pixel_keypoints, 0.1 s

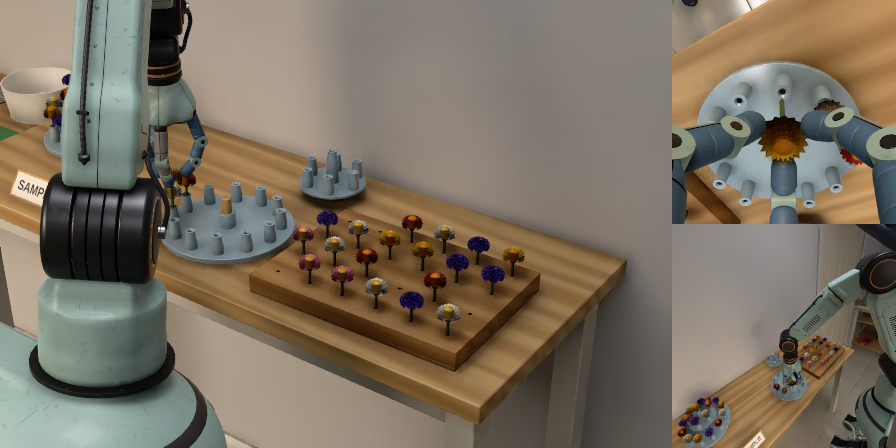R -248 -79 1680, 2 87 49, 5 -49 87, 27, tips 0 -22 147, 18 10 147, -19 11 146. Base. Camera 1713, -1 -88 -48

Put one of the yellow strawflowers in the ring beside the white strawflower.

R323317498332433505336418497t500504498i495496498m505497498 B500500500
